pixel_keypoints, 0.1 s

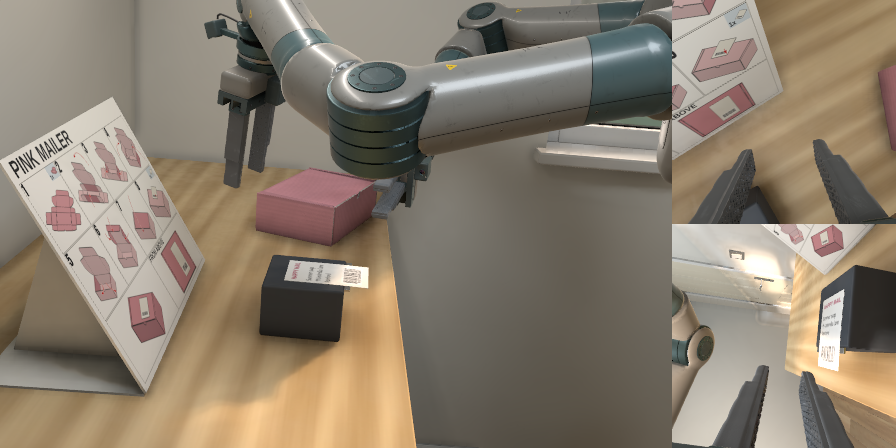R 69 -37 1130, -29 43 -86, -3 89 46, 32. L -138 -81 1148, -18 85 49, 41 -38 83, 60. Base. Camera 475, 8 -95 -31

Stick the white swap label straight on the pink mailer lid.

R559448504 L419308500 B500500500
